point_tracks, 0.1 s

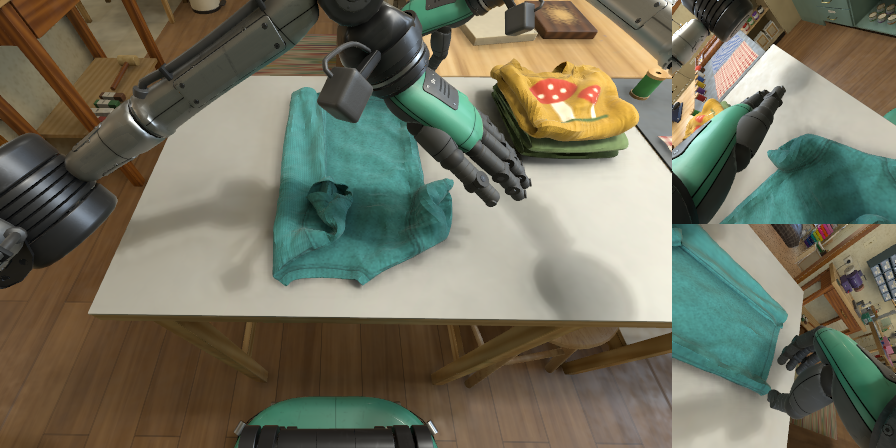R 120 -257 528, -6 35 93, -99 -16 0, 36, tips 15 21 124, 21 72 125, 4 72 125, -13 73 122, -28 75 109. L 107 -46 373, 1 54 84, -98 -16 11, 30, tips 56 -104 75, 27 -143 97, 4 -154 102, -18 -145 98, -40 -123 85. Base. Head 0 46. Camera 1228, 0 -55 -83
0: (429.9, 0.1, 0.416)
1: (421.8, 74.9, 0.528)
2: (389.4, 69.6, 0.528)
3: (0.015, 0.021, 0.124)
4: (0.021, 0.072, 0.125)
5: (0.004, 0.072, 0.125)
6: (-0.013, 0.073, 0.122)
7: (-0.028, 0.075, 0.109)
10: (456.2, 96.6, 0.272)
11: (403.3, 182.0, 0.376)
12: (445.2, 188.2, 0.370)
13: (0.056, -0.104, 0.075)
14: (0.027, -0.143, 0.097)
15: (0.004, -0.154, 0.102)
16: (-0.018, -0.145, 0.098)
17: (-0.040, -0.123, 0.085)
base: (0.000, 0.000, 0.000)
head: (-0.001, 0.801)

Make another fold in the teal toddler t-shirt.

0: (429.9, 0.1, 0.416)
1: (421.9, 74.9, 0.528)
2: (389.3, 69.6, 0.528)
5: (0.004, 0.073, 0.125)
10: (490.7, 94.3, 0.268)
11: (421.7, 179.1, 0.371)
12: (463.7, 187.8, 0.368)
